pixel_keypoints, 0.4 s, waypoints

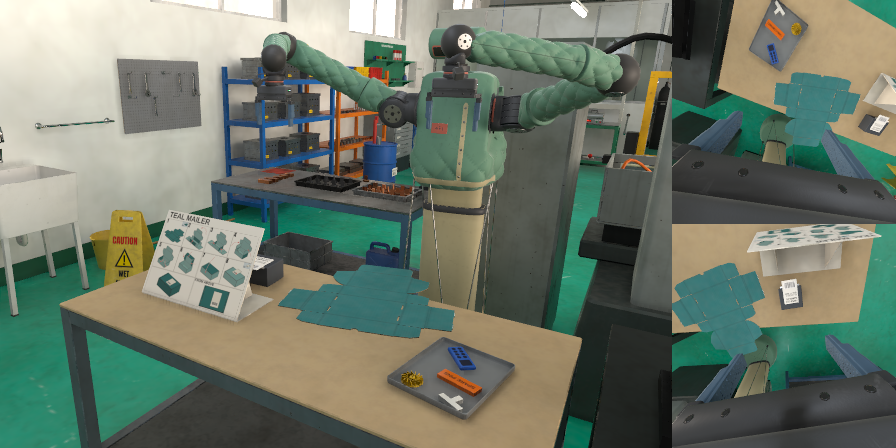R -209 -350 1738, -2 96 29, -93 -12 35, 110. L 307 -262 1346, -2 96 29, -93 -12 35, 110. Base. Camera 745, 2 -96 -29

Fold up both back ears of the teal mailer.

R438293500455348500422345500 L617282500590350500639354500 B554533458
